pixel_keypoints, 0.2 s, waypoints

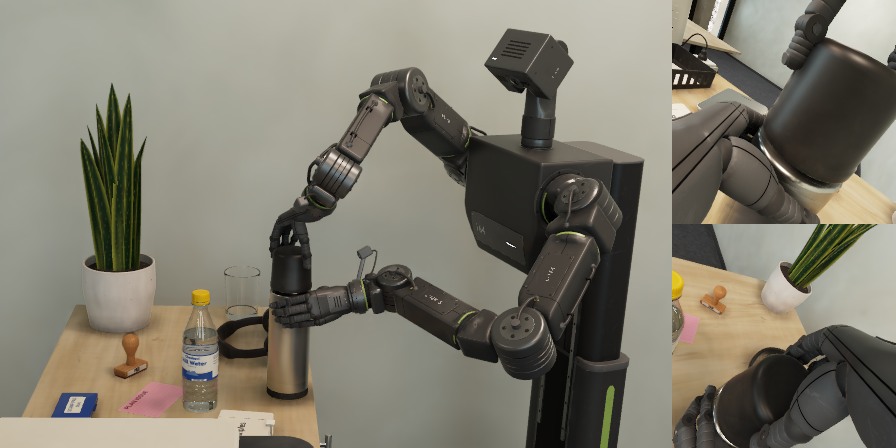R -83 62 1887, -5 96 26, -70 -22 68, 68, tips 10 0 105, 19 79 106, 5 81 105, -10 77 102, -23 77 91. L -87 148 1913, -80 15 58, 56 -14 81, 71, tips 10 4 105, 17 -81 106, 4 -78 107, -11 -78 103, -23 -79 90. Camera 851, 4 -96 -27

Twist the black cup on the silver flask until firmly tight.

R457456500467557503442543498t514546492i497472498m499483499r501492500l499501499 L504605501464611497440624503t505458498i499519502m500516498r500507500l500499499
